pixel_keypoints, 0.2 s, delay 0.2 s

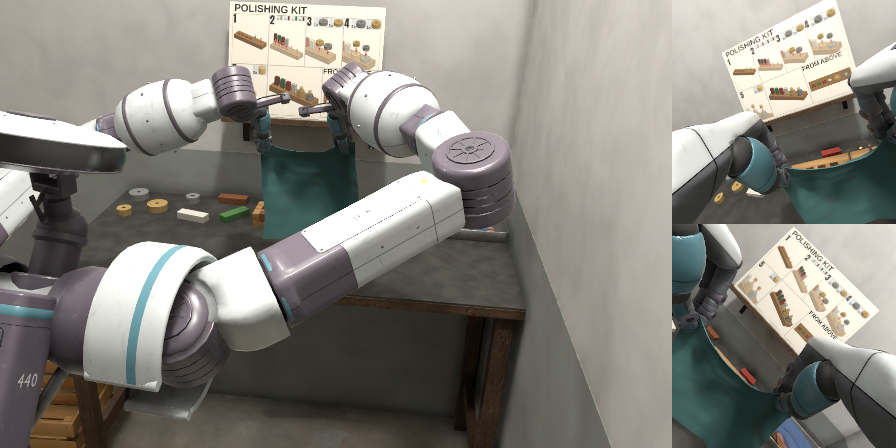R 17 -191 1530, 12 72 68, -12 -67 74, 0, tips 20 49 154, 32 62 155, 6 62 155. L -168 -189 1519, 15 73 67, 13 66 -74, 0, tips 18 -49 154, 25 -66 155, 6 -62 153. Base. Camera 1582, 3 -90 -43

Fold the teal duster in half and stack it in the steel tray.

R521320495527387495525380495t504524492i497484493m500493496 L438322489450390488448381491t506476491i503520492m500505497 B500500500
